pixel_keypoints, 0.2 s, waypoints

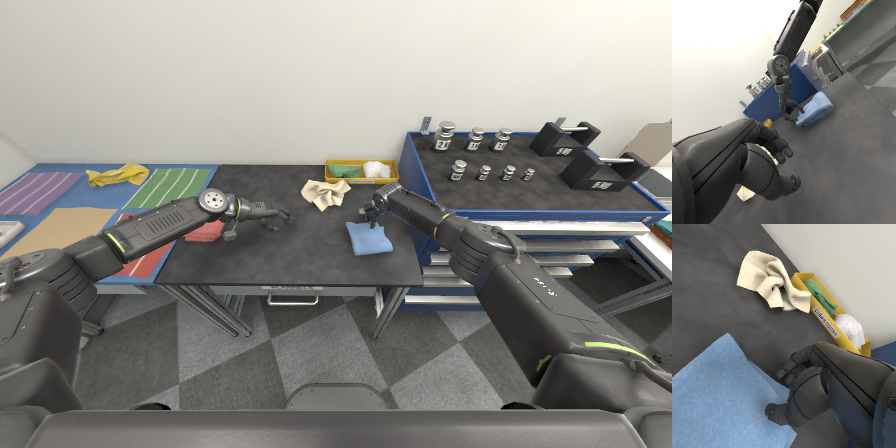R 125 -7 821, 3 75 66, -20 -64 74, 32, tips 12 17 104, 20 62 106, 5 62 105, -8 34 56, -17 33 50. L -171 5 688, 28 51 81, -87 50 -2, 22, tips 13 -22 104, 20 -57 105, 5 -57 105, -8 -34 55, -18 -33 50. Base. Head 0 50. Camera 1446, 0 -64 -77

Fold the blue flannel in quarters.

R535456497535503502532491493t500505500i500492500m500495500r500500500l501500500 L422467501439505501449497501t500501500i500498500m500499500l500500498 B500499500 E501500
